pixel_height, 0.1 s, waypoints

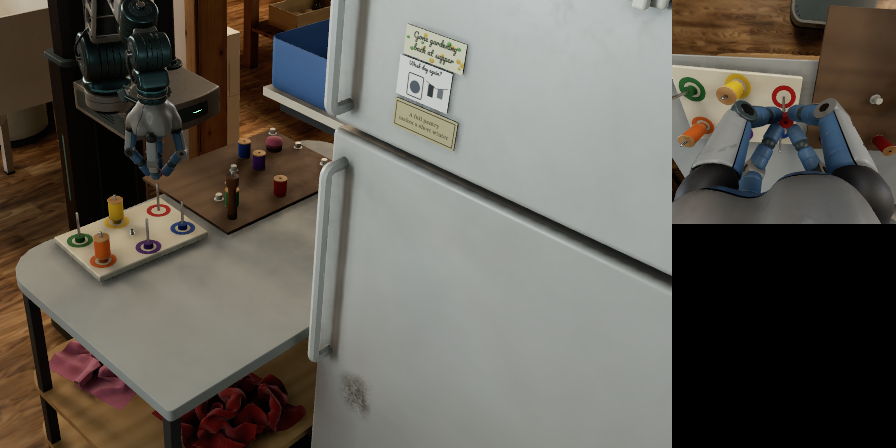R -323 867 1536, 0 100 0, 100 0 7, 17, tips 0 -16 157, 20 0 157, 0 20 157, -15 0 158. Camera 988, 4 54 84, 100 -7 0

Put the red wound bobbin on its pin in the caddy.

R155171112500500500486t500503498i495500498m500495498r505500497
